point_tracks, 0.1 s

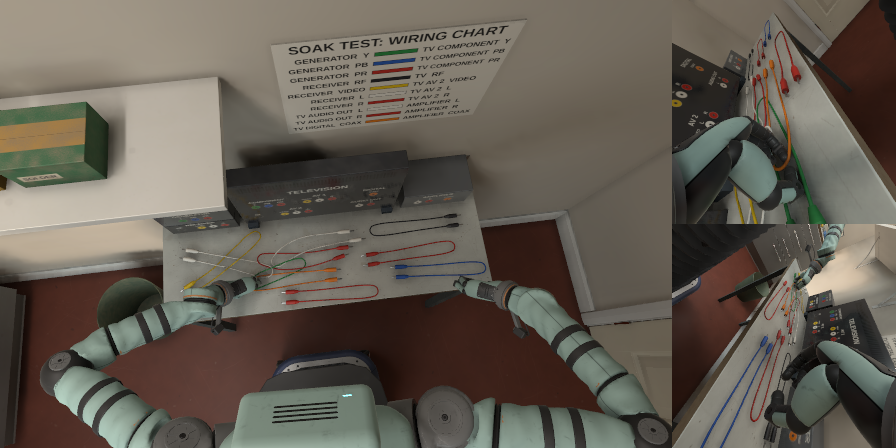R 331 144 1098, 7 -13 99, -98 -17 5, 8, tips 14 25 91, 15 54 92, 5 37 62. L -242 171 1219, -10 10 99, -89 43 -13, 3, tips 15 -25 90, 16 -44 91, 5 -36 62. Base. Camera 1218, 0 -28 -96
0: (481.4, 295.8, 0.979)
1: (474.8, 282.5, 1.097)
2: (463.4, 280.4, 1.098)
3: (0.014, 0.025, 0.091)
4: (0.015, 0.054, 0.092)
5: (0.005, 0.037, 0.062)
10: (242.3, 287.3, 1.101)
11: (243.2, 287.2, 1.218)
12: (250.8, 283.5, 1.221)
13: (0.015, -0.025, 0.090)
14: (0.016, -0.044, 0.091)
15: (0.005, -0.036, 0.062)
base: (0.000, 0.000, 0.000)

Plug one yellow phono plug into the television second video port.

0: (481.1, 295.7, 0.979)
1: (474.6, 282.4, 1.097)
2: (463.2, 280.4, 1.098)
3: (0.015, 0.025, 0.091)
10: (242.0, 287.6, 1.102)
11: (243.3, 287.3, 1.219)
12: (250.1, 283.9, 1.222)
13: (0.015, -0.030, 0.089)
14: (0.016, -0.042, 0.090)
15: (0.005, -0.036, 0.060)
